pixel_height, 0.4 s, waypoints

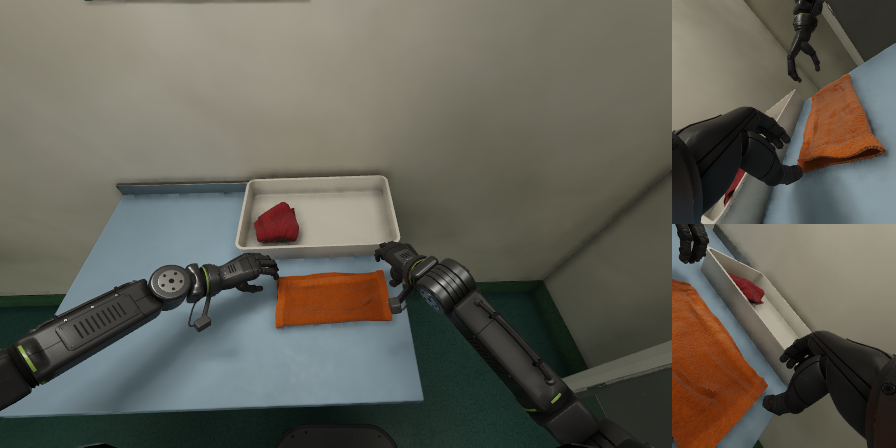R 114 586 332, -8 98 19, -38 -21 90, 49, tips 13 8 104, 18 70 105, 3 70 105, -10 71 102, -23 72 92. L -158 611 316, 38 90 22, -77 44 -47, 33, tips 13 -15 105, 17 -61 105, 3 -61 105, -10 -62 102, -23 -64 92. Base. Head 0 52. Camera 673, 0 78 62, 100 0 0

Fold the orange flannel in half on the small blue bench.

R385269087500500500501t500501500i500500500m500501500r500500500l500500500 L266283054505535487499t500499500i500501500m500500500r500499500l500500500 B500499500 E499500
